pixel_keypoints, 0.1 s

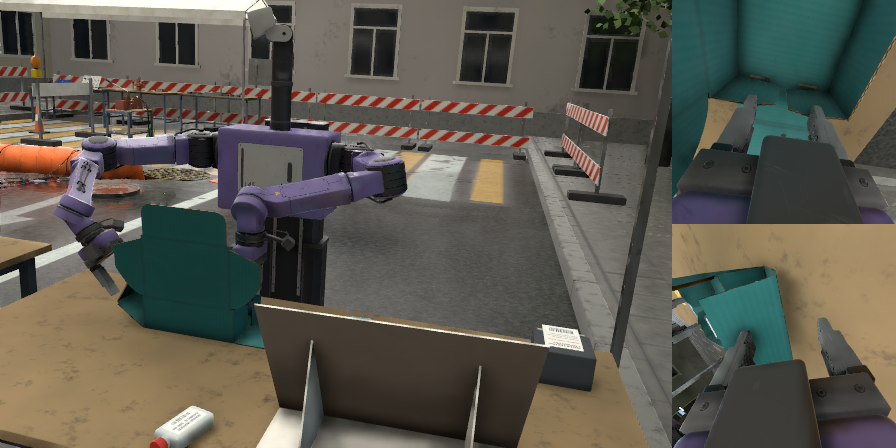R -516 139 1446, 57 82 5, -78 53 33, 76. L -203 163 1383, -6 97 24, 26 -22 94, 62. Base. Camera 1388, 6 -97 -25

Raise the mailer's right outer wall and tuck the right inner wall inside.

R269526495313567493286600495 L414536502421599505406619501 B500500500
